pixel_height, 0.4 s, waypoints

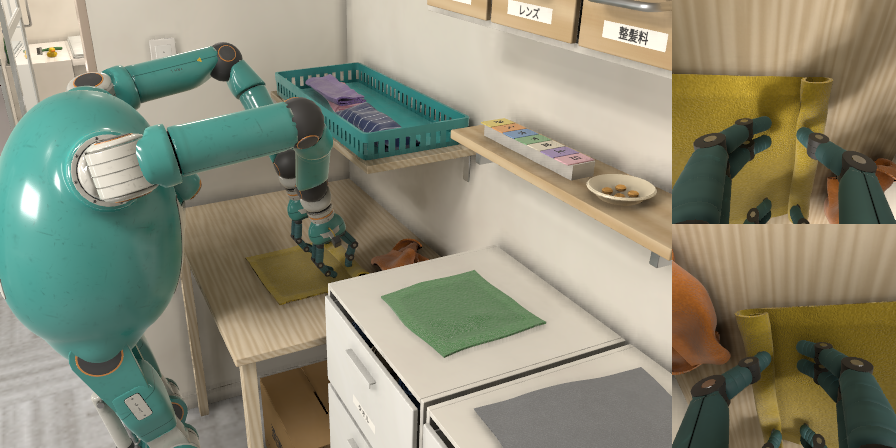R -13 833 1492, 24 96 14, -89 28 -37, 28, tips 0 -23 145, 12 22 147, -12 22 147. L -69 834 1617, 26 96 7, 88 -27 38, 27, tips 0 23 145, 12 -22 146, -12 -21 146. Base. Camera 868, -1 43 90, 100 3 0

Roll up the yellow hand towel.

R340262041504500490510t500494500i500506500m500506500 L319239041505500489511t500506500i500494500m500494500 B500500500
